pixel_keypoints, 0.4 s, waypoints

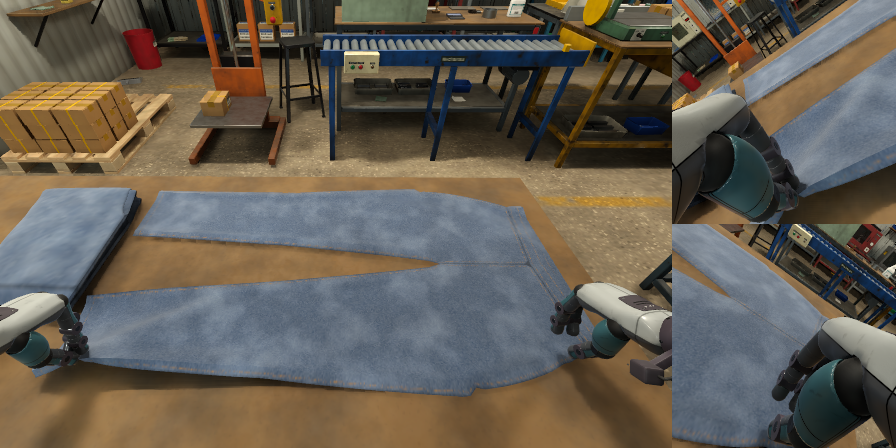R 406 196 556, 0 67 74, 0 -74 67, 18, tips 20 38 155, 31 79 157, 5 75 156. L -441 208 541, 0 67 74, 0 74 -67, 0, tips 21 -46 154, 30 -61 154, 11 -60 154. Base. Head 0 43. Camera 591, 0 -73 -68

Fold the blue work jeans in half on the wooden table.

R769611520741707476713624551t501469498i499530498m501533499 L187635500t505460481i499525488m497512493
